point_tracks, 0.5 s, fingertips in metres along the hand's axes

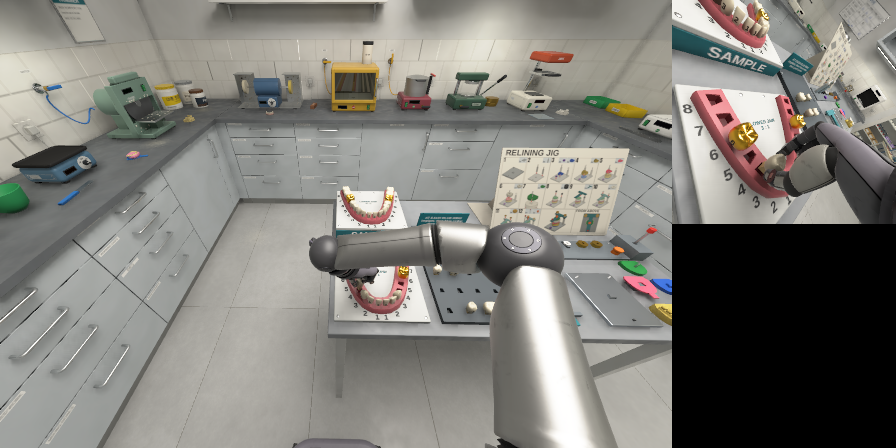R 65 153 596, 0 74 67, 91 -28 31, 9, tips 13 24 104, 13 54 105, 6 38 53, -8 36 47. Base. Camera 566, 0 -74 -67
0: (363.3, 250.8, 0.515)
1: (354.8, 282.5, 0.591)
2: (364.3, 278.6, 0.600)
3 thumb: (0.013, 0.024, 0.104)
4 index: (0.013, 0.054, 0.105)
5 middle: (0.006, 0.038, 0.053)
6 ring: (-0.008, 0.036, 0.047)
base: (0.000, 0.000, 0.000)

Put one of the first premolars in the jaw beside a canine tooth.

0: (363.6, 253.6, 0.519)
1: (356.5, 284.1, 0.597)
2: (363.1, 281.3, 0.603)
3 thumb: (0.014, 0.038, 0.100)
4 index: (0.015, 0.040, 0.101)
